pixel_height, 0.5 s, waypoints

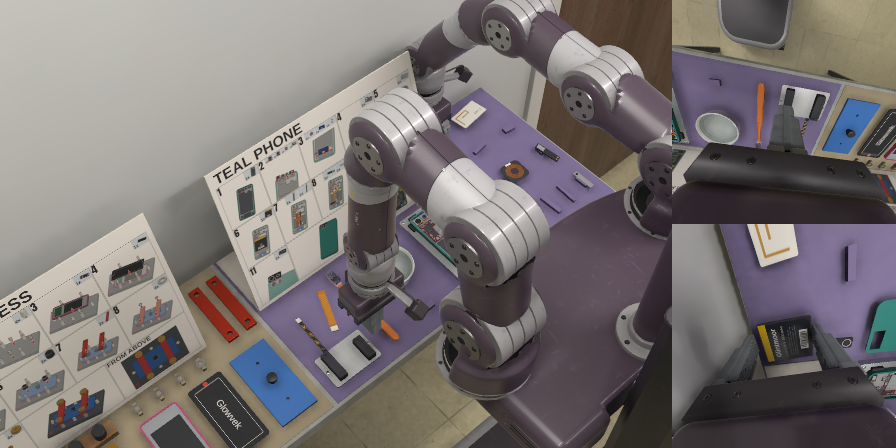R 114 1382 1202, 1 100 -2, 67 -2 -74, 76. L 4 1308 753, -1 100 0, -78 0 -63, 0. Base. Camera 1401, -3 81 59, 100 4 0

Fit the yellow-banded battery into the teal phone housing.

R422140018501500500495 L370322092500500500501 B500500500
